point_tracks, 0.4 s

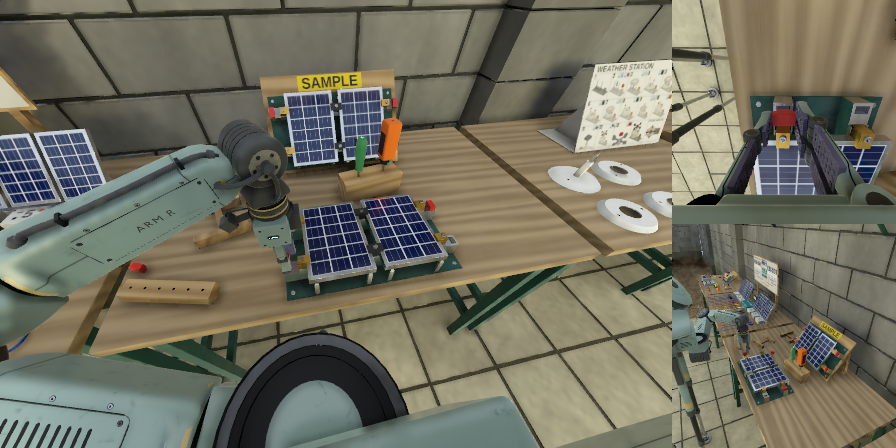R -109 70 478, 0 66 75, -20 -74 65, 29. Base. Head -11 49. Camera 1340, 0 -66 -75
0: (272.1, 217.6, 0.388)
1: (284.4, 265.5, 0.462)
2: (283.3, 246.5, 0.494)
base: (0.000, 0.000, 0.000)
head: (-0.199, 0.849)

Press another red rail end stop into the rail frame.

0: (273.2, 225.1, 0.401)
1: (285.4, 268.5, 0.478)
2: (284.3, 253.4, 0.504)
